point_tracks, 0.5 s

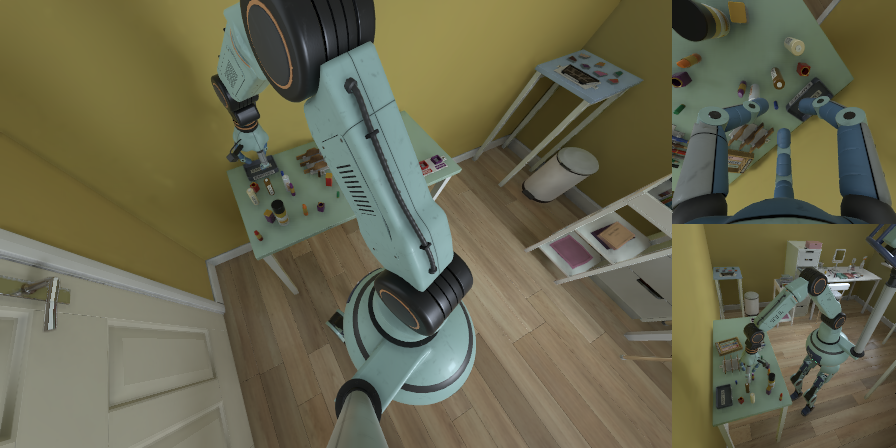R -253 -208 728, -13 36 93, -61 -76 21, 40, tips 0 -29 146, 24 14 146, -24 14 146. Base. Camera 744, 0 -47 -88
0: (248.5, 131.8, 0.617)
1: (262.1, 165.5, 0.721)
2: (252.0, 152.4, 0.734)
3: (0.000, -0.029, 0.146)
4: (0.024, 0.014, 0.146)
5: (-0.024, 0.014, 0.146)
base: (0.000, 0.000, 0.000)

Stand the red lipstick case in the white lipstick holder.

0: (235.5, 135.7, 0.625)
1: (248.5, 164.0, 0.739)
2: (236.0, 150.6, 0.739)
4: (0.024, 0.015, 0.146)
5: (-0.025, 0.015, 0.146)
